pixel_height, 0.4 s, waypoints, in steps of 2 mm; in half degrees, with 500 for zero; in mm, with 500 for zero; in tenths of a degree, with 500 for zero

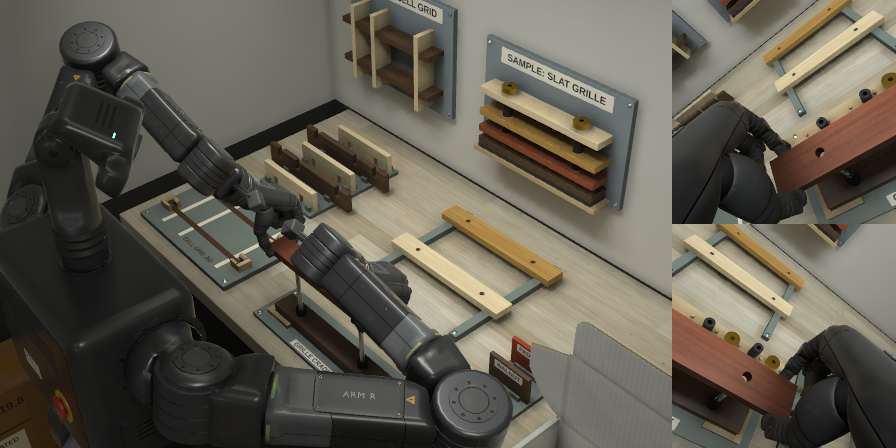R 3 1032 1114, -3 100 4, 79 0 62, 22, tips 15 22 124, 15 71 125, 7 45 63, -10 43 56, -22 42 51. L -151 1032 1308, 3 100 -4, -78 0 -62, 21, tips 15 -22 124, 15 -72 125, 7 -45 63, -10 -42 56, -22 -41 51. Base. Camera 2040, -3 61 80, 100 6 0

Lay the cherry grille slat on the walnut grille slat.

R374322498500500500485t500514497i501487497m500499500r500500500l501499500 L281249497500500500485t501485497i502514497m500500500r500500500l501501500 B500500500
